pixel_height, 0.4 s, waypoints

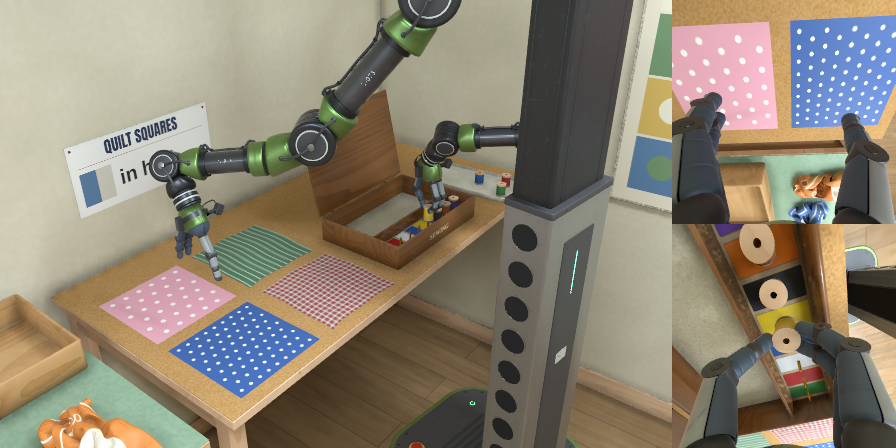R 240 873 1714, 2 100 -3, 60 -4 -80, 22, tips 0 -19 146, 12 21 147, -12 20 146. L -348 798 1307, 0 100 0, 67 0 -74, 126, tips 0 75 145, 12 -74 147, -12 -74 147. Base. Camera 965, -2 48 88, 100 4 0

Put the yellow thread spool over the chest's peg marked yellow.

R427207083500500500486t500510497i500491497m500493498 L199261168500500500500
